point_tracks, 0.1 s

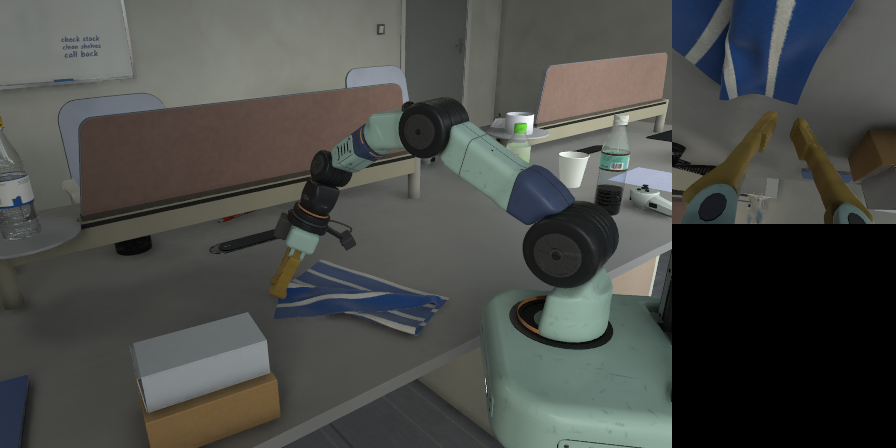R -97 105 884, -40 86 31, 4 35 -93, 19. Camera 471, -4 -93 -36
0: (305.6, 223.8, 0.847)
1: (279.6, 278.3, 0.902)
2: (278.2, 288.7, 0.866)

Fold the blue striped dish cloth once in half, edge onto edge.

0: (302.5, 235.1, 0.854)
1: (276.8, 288.4, 0.910)
2: (275.4, 299.1, 0.873)
